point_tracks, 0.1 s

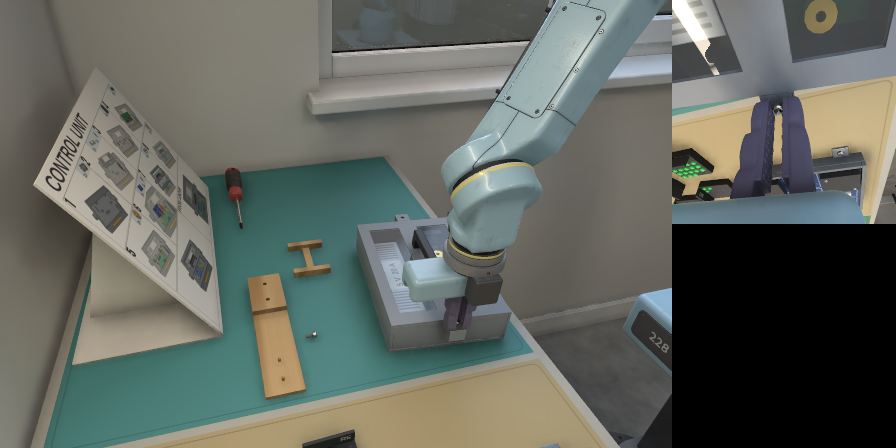R 158 117 586, -1 83 56, 98 -10 16, 7. Base. Camera 495, 1 -82 -57
0: (476.4, 238.4, 0.519)
1: (449.5, 316.9, 0.584)
2: (469.9, 314.0, 0.588)
base: (0.000, 0.000, 0.000)

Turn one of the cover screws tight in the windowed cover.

0: (476.5, 240.3, 0.518)
1: (452.1, 315.2, 0.588)
2: (468.2, 318.9, 0.583)
